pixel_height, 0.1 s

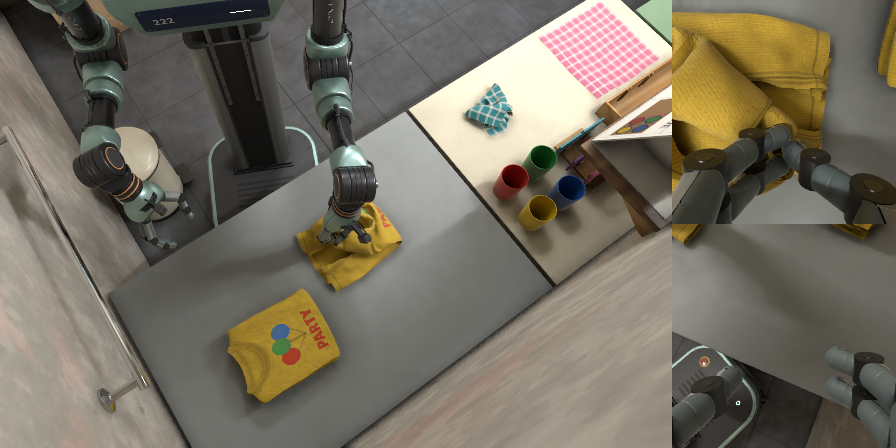R -349 1076 365, 41 88 -24, -50 0 -87, 59, tips 0 -39 145, 12 38 147, -12 38 147. L 4 1105 355, -16 98 -13, -78 -21 -59, 0, tips 0 8 146, 12 -4 147, -12 -3 147. Base. Camera 1197, 1 94 33, 100 -1 0

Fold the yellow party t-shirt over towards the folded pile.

R177227121500500500501t500500500i500500500m500500500 L327241080497500504500t500488494i500510495m500510496 B500500500
